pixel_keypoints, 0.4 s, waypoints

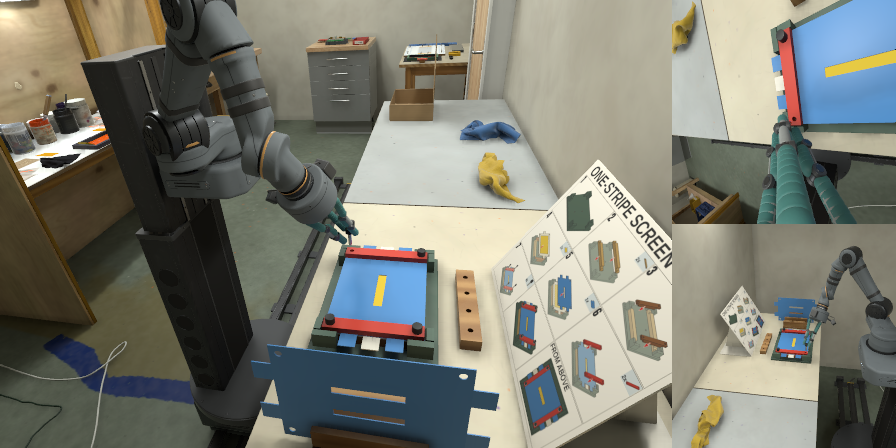R 22 18 875, 45 44 78, 40 68 -61, 20. Base. Camera 572, -7 -85 -52

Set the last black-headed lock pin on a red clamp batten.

R484474502506505498512519505 B500501500
